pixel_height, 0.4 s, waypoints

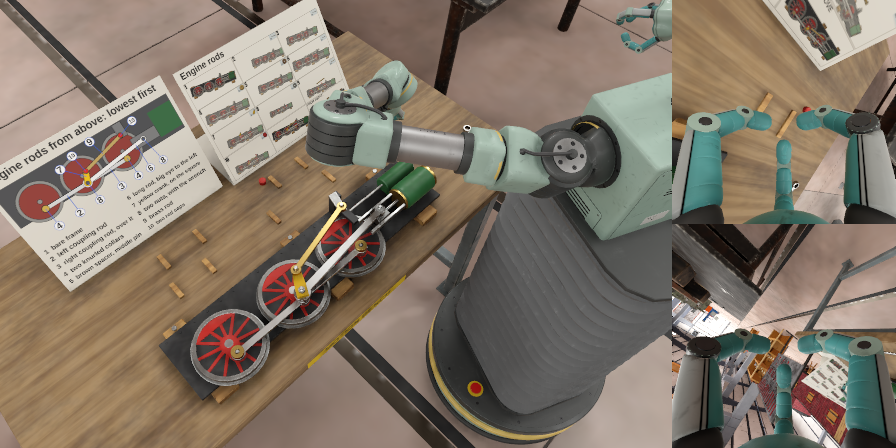R 716 859 1142, -58 58 58, -61 16 -77, 34, tips 0 -25 133, 22 13 133, -21 12 133. L 85 967 938, -12 87 48, -37 -48 79, 32, tips 0 24 133, 20 -12 133, -21 -12 132. Base. Camera 1071, 0 84 54, 100 0 0

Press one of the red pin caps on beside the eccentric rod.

R622025211500500500501t500501500i500500500m500500500 L385103040442519490501t500501500i500500500m500500500
